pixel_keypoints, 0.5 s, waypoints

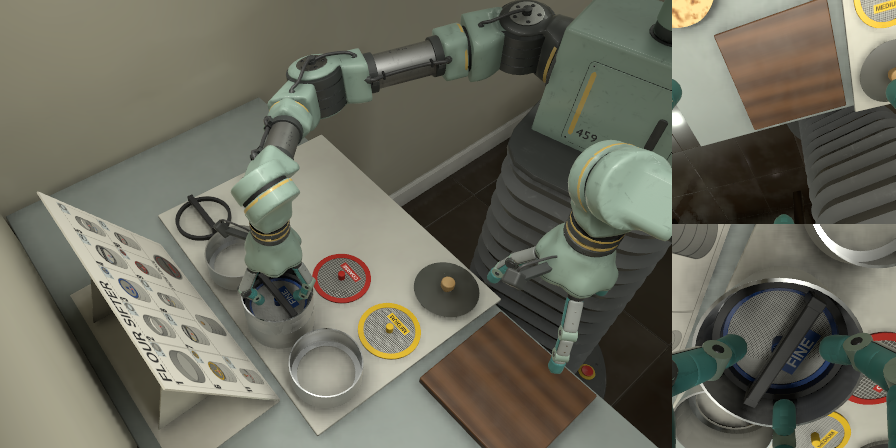R -99 107 980, 0 64 77, 79 -47 39, 57, tips 0 -37 146, 31 18 147, -31 18 147. L 285 110 761, 0 64 77, -79 -48 39, 142, tips 0 82 147, 71 -41 147, -71 -41 147. Base. Camera 1795, 1 -64 -77

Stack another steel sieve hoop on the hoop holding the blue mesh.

R457550439418655427501580462t500456500i538521500m462521500 L742542500 B500500500
